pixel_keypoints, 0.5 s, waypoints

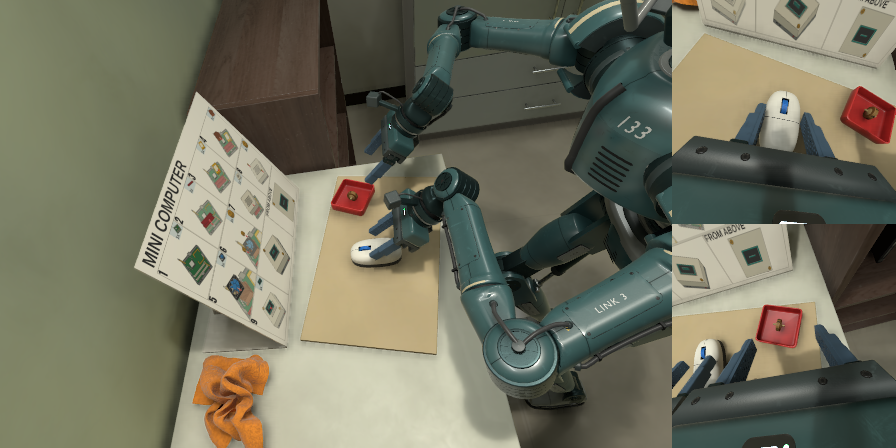R 78 -135 930, -50 52 69, 3 -79 62, 82. L 83 37 858, -61 47 64, 3 -79 61, 49. Base. Camera 764, -17 -61 -78

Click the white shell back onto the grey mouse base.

R566354500534433500533386500 L580484502537515491538537513 B500500500
